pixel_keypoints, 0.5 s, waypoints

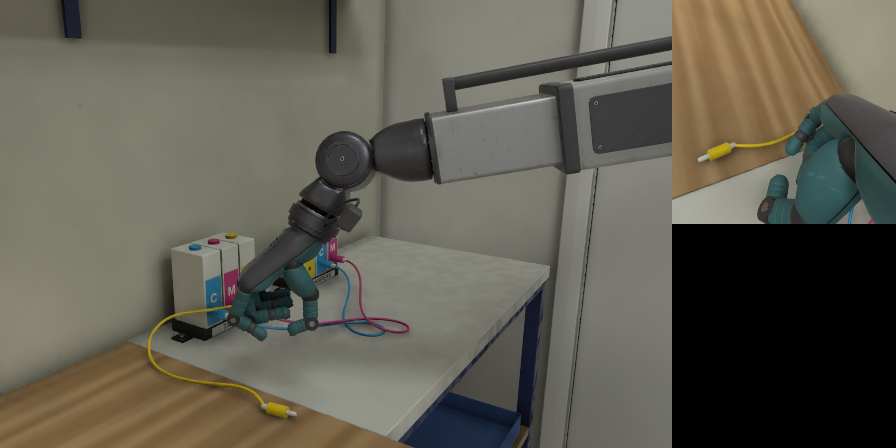R -69 140 719, 13 98 17, -99 14 -9, 9, tips 18 28 104, 18 67 105, 6 36 86, -8 31 78, -19 32 70. Base. Camera 378, 0 -97 -24

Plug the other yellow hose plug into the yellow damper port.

R419569434440710458422725432t500500501i500500500m500500500r500500500l500500500 B500500500
